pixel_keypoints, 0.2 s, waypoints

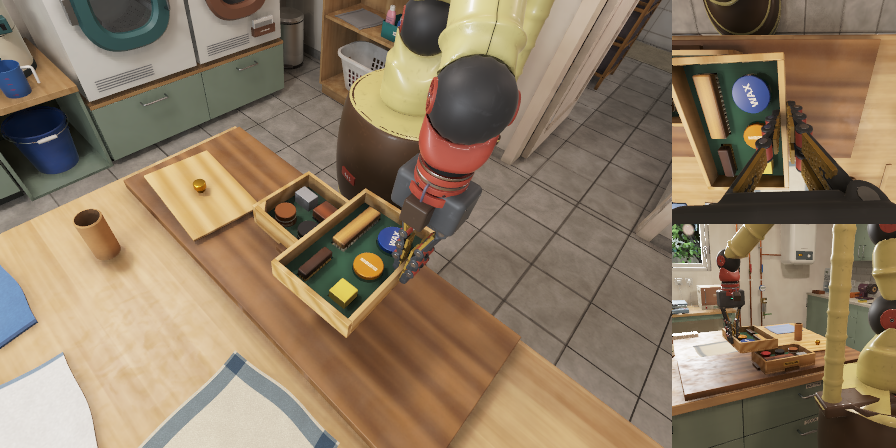R 107 60 580, -9 64 76, 74 55 -38, 8. Camera 1505, 8 -65 -76

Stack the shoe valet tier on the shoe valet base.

R573473499550544500557559501
